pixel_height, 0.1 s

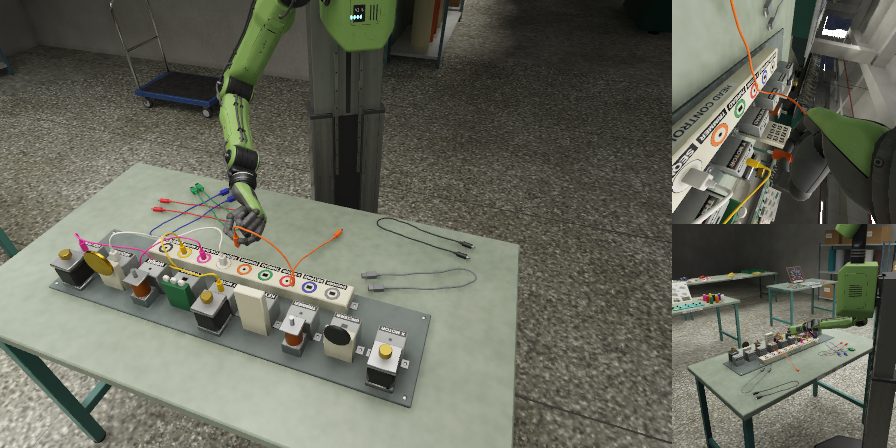R -240 649 682, -47 40 -79, 86 -2 -52, 2, tips 18 34 106, 18 57 108, 6 45 62, -10 43 55. Base. Camera 796, -1 66 75, 100 1 0

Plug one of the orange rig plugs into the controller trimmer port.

R234248127500500500498t501508496i501493496m500500500r500499501 B500500500
